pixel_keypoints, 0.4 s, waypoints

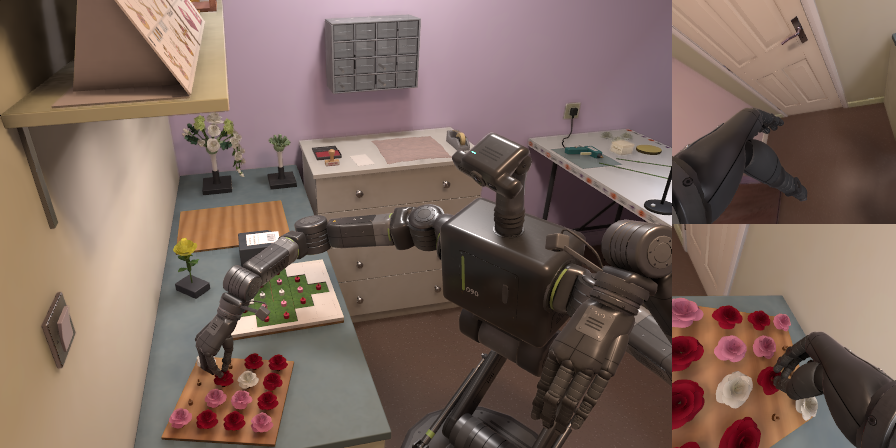R -282 355 1266, 3 87 48, -71 36 -61, 2, tips 15 37 125, 24 54 126, 7 53 126, -10 40 66, -21 39 59. L 316 232 718, 3 88 48, 74 -33 58, 96, tips 15 12 123, 21 -106 124, 4 -106 125, -13 -107 122, -28 -104 102. Base. Camera 973, -3 -88 -48

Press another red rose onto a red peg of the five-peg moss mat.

R377652497390704500378716492t500491500i500509500m500513499r500500500l500500500 L741646500744716500702781501 B500500500
